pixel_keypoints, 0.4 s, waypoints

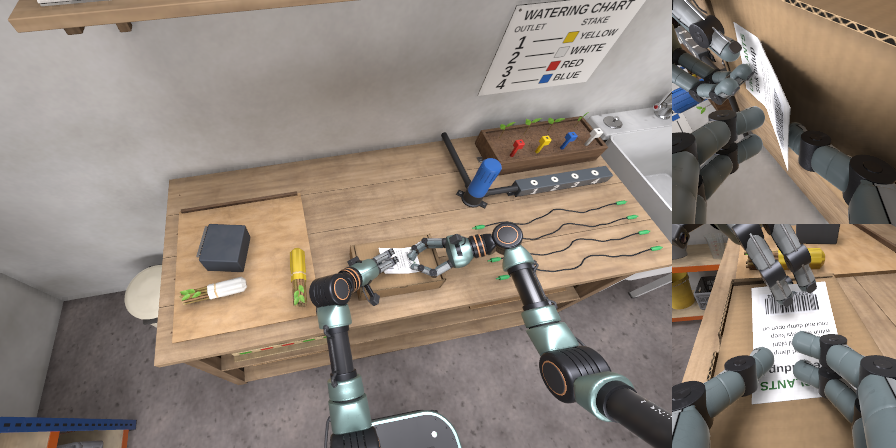R 217 101 911, -91 27 30, -9 -87 49, 13, tips 0 -16 145, 12 14 147, -12 14 146. L 131 98 907, 61 -21 76, -65 41 64, 13, tips 0 8 145, 12 -22 147, -12 -23 148. Base. Camera 922, 0 -52 -86

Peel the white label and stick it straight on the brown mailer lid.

R621539506579566504575545509t500500499i500500500m500509503 L520573500542554498548550503t500499500i500500500m500500500
